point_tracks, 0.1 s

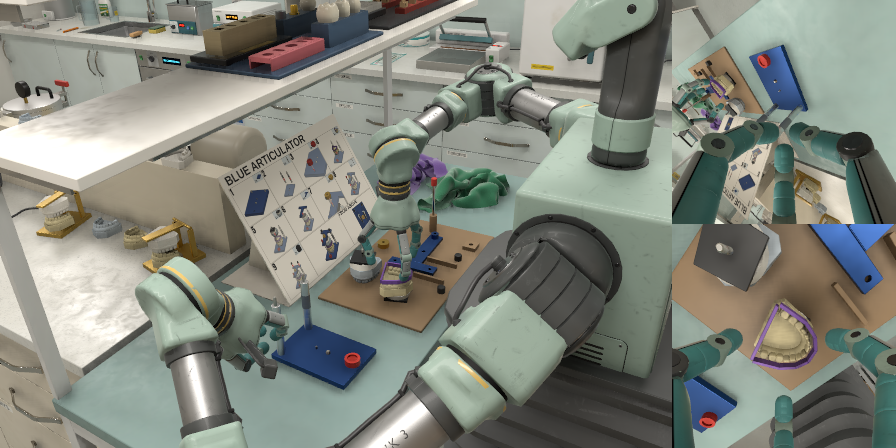R 119 75 1236, 6 88 48, 96 9 -28, 81, tips 0 -49 146, 42 24 147, -42 24 146. L -105 166 909, 32 34 88, -27 93 -26, 12, tips 0 14 147, 12 -7 146, -12 -7 147. Base. Camera 763, -6 -87 -48
0: (393.8, 206.9, 1.178)
1: (370.1, 257.6, 1.250)
2: (419.9, 263.0, 1.221)
3: (0.000, -0.049, 0.146)
4: (0.042, 0.024, 0.147)
5: (-0.042, 0.024, 0.146)
10: (225.3, 319.1, 0.803)
11: (260.6, 346.5, 0.905)
12: (267.1, 325.5, 0.914)
13: (0.000, 0.014, 0.147)
14: (0.012, -0.007, 0.146)
15: (-0.012, -0.007, 0.147)
base: (0.000, 0.000, 0.000)

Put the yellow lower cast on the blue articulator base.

0: (395.4, 208.7, 1.187)
1: (371.2, 259.5, 1.257)
2: (421.3, 263.6, 1.233)
3: (0.000, -0.048, 0.146)
5: (-0.043, 0.024, 0.146)
10: (225.2, 319.1, 0.803)
11: (260.5, 346.6, 0.905)
12: (267.0, 325.4, 0.914)
13: (0.000, 0.015, 0.147)
14: (0.012, -0.007, 0.147)
